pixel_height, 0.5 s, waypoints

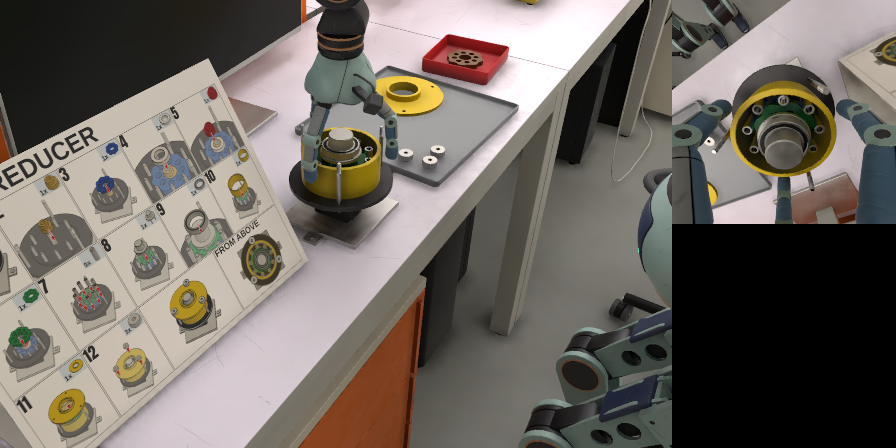R 5 544 873, 0 100 0, -100 0 5, 128, tips 0 -72 147, 63 36 147, -62 36 147. Base. Camera 657, 0 61 79, 100 0 0

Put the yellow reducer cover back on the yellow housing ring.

R339117162500500500501t500500500i500500500m500500500 B500500500
